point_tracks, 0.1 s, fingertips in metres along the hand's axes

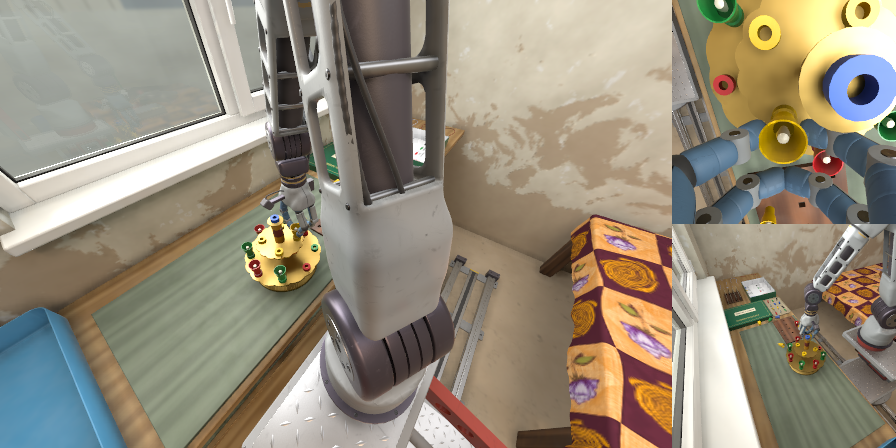R -100 6 633, -1 71 70, -69 -52 51, 19, tips 19 -18 145, 18 18 145, -18 5 141, -18 -5 141. Base. Head -53 45. Camera 623, 0 -71 -71
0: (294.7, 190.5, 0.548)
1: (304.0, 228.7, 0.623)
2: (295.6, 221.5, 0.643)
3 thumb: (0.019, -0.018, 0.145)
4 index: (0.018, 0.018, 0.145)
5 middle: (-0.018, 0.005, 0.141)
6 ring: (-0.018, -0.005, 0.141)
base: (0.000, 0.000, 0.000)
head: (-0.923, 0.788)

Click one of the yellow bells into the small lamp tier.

0: (294.5, 190.9, 0.549)
1: (304.0, 228.7, 0.625)
2: (295.9, 221.6, 0.644)
3 thumb: (0.019, -0.016, 0.144)
5 middle: (-0.018, 0.005, 0.140)
6 ring: (-0.018, -0.005, 0.140)
